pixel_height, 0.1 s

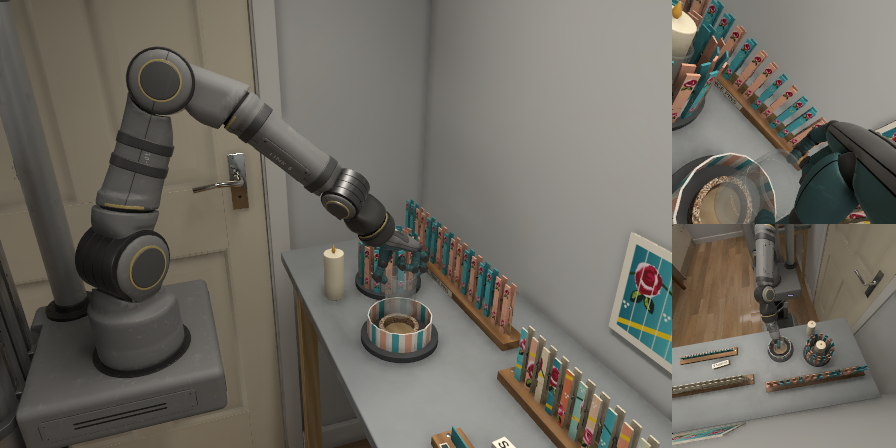R 106 504 824, 0 100 0, 95 -1 30, 33, tips 13 8 93, 12 71 95, 5 38 53. Base. Camera 634, -1 43 90, 100 2 0

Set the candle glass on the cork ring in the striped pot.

R400279129500500500485t500506500i501492499m500500500 B500500500
